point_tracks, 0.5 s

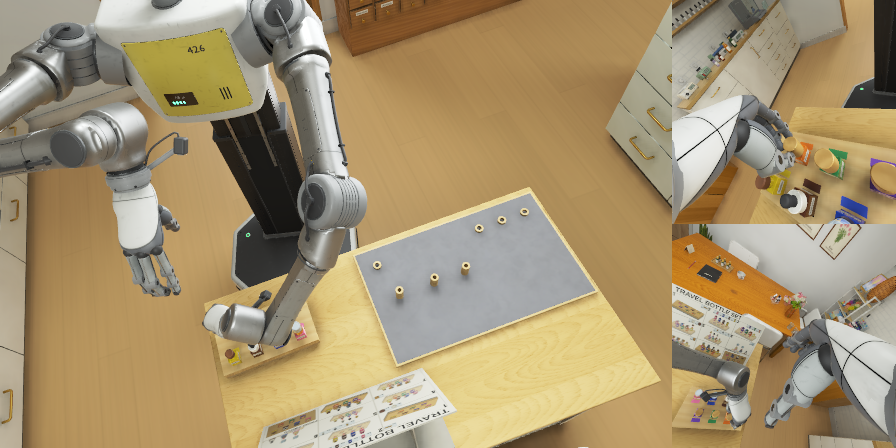R -280 55 833, 13 50 86, 5 86 -51, 104, tips 9 -10 133, 25 112 135, 7 113 135, -11 113 131. L -261 263 1233, 13 49 86, 89 32 -32, 15, tips 16 -35 133, 26 -72 136, 6 -60 132, -12 -47 60. Base. Camera 1253, -13 -50 -86
0: (140.0, 220.2, 0.730)
1: (177.1, 224.1, 0.864)
2: (168.8, 288.3, 0.802)
3: (0.009, -0.010, 0.133)
4: (0.025, 0.112, 0.135)
5: (0.007, 0.113, 0.135)
6: (-0.011, 0.113, 0.131)
10: (217.3, 310.0, 1.130)
11: (238.6, 328.6, 1.228)
12: (227.5, 323.3, 1.239)
13: (0.016, -0.035, 0.133)
14: (0.026, -0.072, 0.136)
15: (0.006, -0.060, 0.132)
16: (-0.012, -0.047, 0.060)
base: (0.000, 0.000, 0.000)

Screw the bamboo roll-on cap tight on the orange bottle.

0: (140.0, 220.5, 0.730)
1: (177.1, 224.2, 0.864)
2: (168.8, 288.4, 0.802)
10: (206.9, 302.9, 1.099)
11: (232.8, 325.6, 1.191)
12: (215.3, 314.1, 1.213)
13: (0.014, -0.023, 0.134)
14: (0.025, -0.082, 0.136)
15: (0.007, -0.078, 0.135)
16: (-0.010, -0.044, 0.069)
